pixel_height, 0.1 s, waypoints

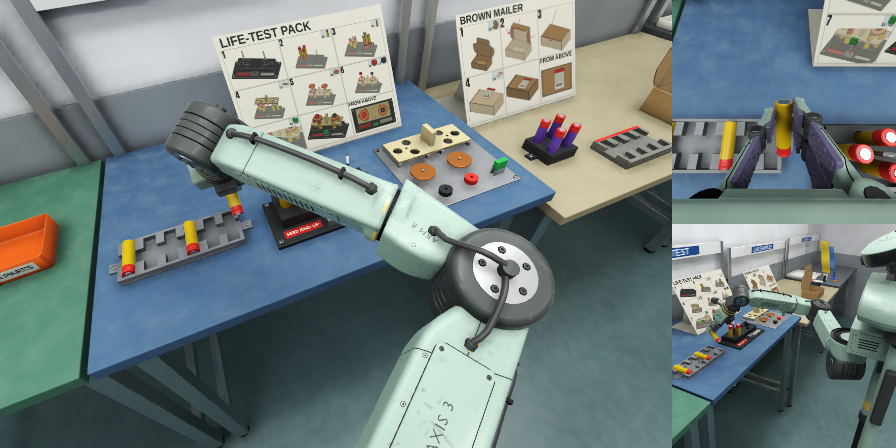R -236 414 498, -25 77 59, 92 0 39, 21. Base. Camera 517, -4 74 67, 100 5 0

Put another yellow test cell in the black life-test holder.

R229166133546499520497 B500499500
